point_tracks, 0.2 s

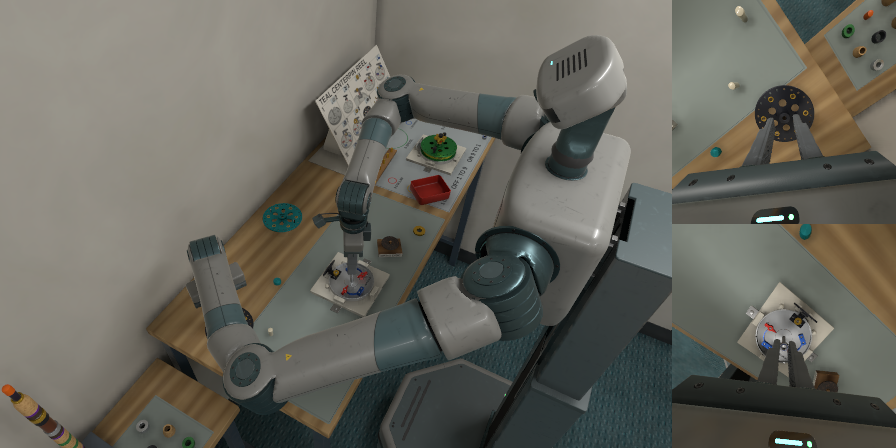R 43 116 1331, 1 68 73, 0 -73 68, 15. L -282 239 1268, 1 67 74, -86 38 -34, 34. Base. Camera 1139, -1 -68 -73
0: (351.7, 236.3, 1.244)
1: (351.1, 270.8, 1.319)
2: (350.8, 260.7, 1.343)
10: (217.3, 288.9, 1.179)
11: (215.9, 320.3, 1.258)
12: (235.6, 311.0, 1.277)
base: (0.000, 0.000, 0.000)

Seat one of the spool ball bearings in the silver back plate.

0: (351.5, 238.7, 1.250)
1: (350.9, 270.7, 1.331)
2: (350.7, 264.9, 1.344)
10: (217.3, 288.9, 1.179)
11: (215.9, 320.4, 1.258)
12: (235.6, 311.0, 1.277)
